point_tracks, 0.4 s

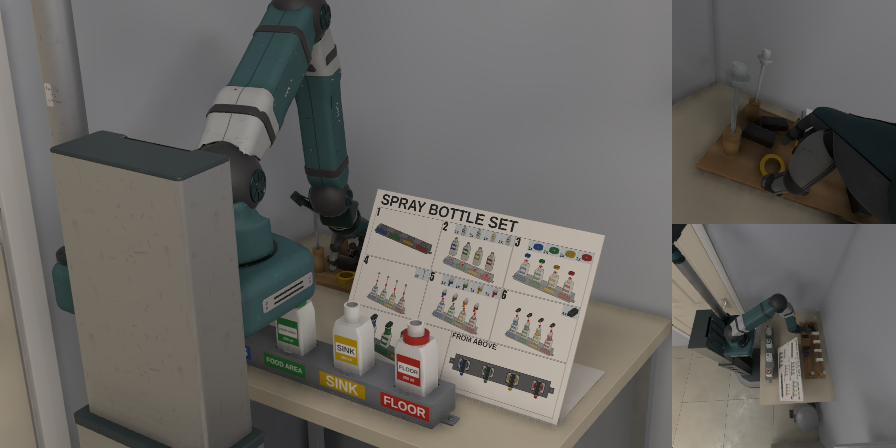R 21 72 2043, -20 79 58, 72 -29 64, 35, tips 15 12 124, 15 81 125, 6 43 74. Base. Camera 889, -4 -93 -38
0: (358.0, 211.4, 1.974)
1: (335.6, 263.5, 2.026)
2: (355.1, 255.0, 2.061)
3: (0.015, 0.012, 0.124)
4: (0.015, 0.081, 0.125)
5: (0.006, 0.043, 0.074)
base: (0.000, 0.000, 0.000)

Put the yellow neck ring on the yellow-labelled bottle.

0: (358.0, 224.0, 1.983)
1: (335.7, 275.5, 2.036)
2: (355.1, 266.8, 2.071)
4: (0.015, 0.082, 0.125)
